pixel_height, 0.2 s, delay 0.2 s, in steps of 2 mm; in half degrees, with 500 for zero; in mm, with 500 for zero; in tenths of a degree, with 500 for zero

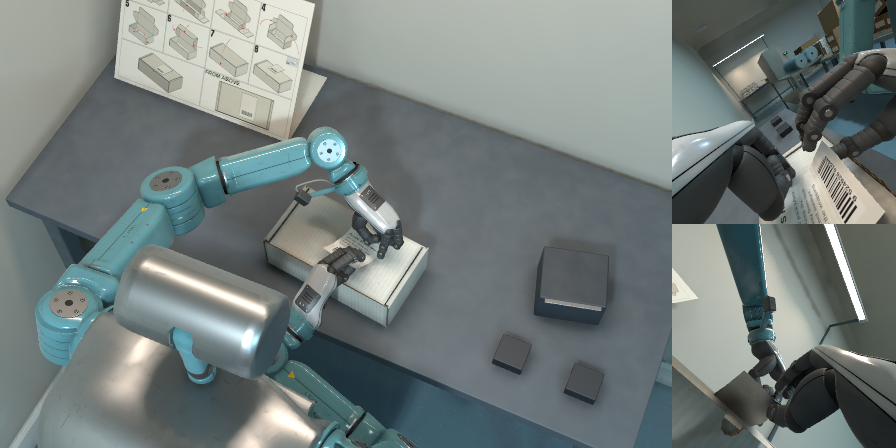R 7 1526 858, 66 37 66, 25 -93 27, 20, tips 15 29 124, 21 65 126, 4 64 126. L 59 1553 895, 8 96 -26, -83 21 52, 0, tips 21 -44 80, 17 -48 125, 6 -44 74. Base. Camera 2454, -1 85 52, 100 1 0

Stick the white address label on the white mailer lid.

R351262464500500500499t500500500i500500500m500500500 L378239447t501500501i500500500m500500501 B500500500
